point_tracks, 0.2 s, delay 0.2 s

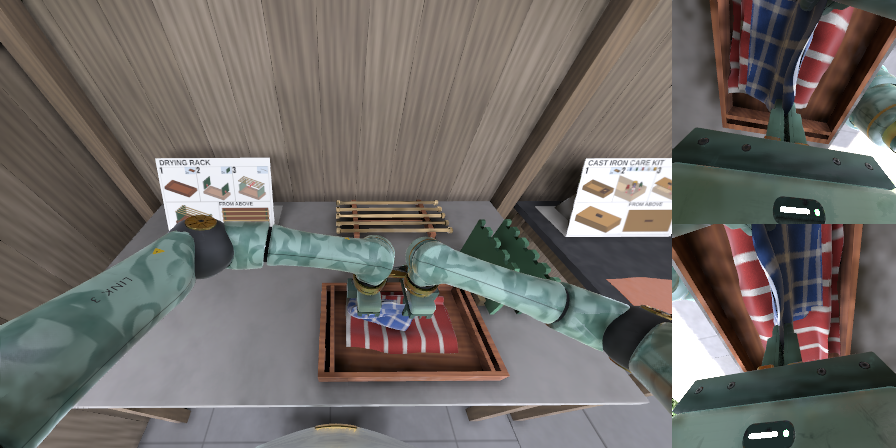R 180 219 575, 0 72 69, 0 -69 72, 3. L 69 214 575, -1 72 70, -1 70 -72, 3. Base. Head 0 44. Camera 666, 0 -72 -69
0: (417.4, 283.5, 0.492)
1: (406.4, 313.2, 0.566)
2: (404.3, 304.5, 0.583)
10: (367.2, 281.4, 0.492)
11: (362.5, 311.1, 0.567)
12: (361.8, 302.3, 0.584)
base: (0.000, 0.000, 0.000)
head: (0.000, 0.767)

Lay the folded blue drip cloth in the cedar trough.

0: (417.1, 316.8, 0.493)
1: (406.1, 341.5, 0.569)
2: (404.3, 333.3, 0.583)
10: (367.3, 314.8, 0.493)
11: (362.5, 339.3, 0.569)
12: (361.9, 331.1, 0.584)
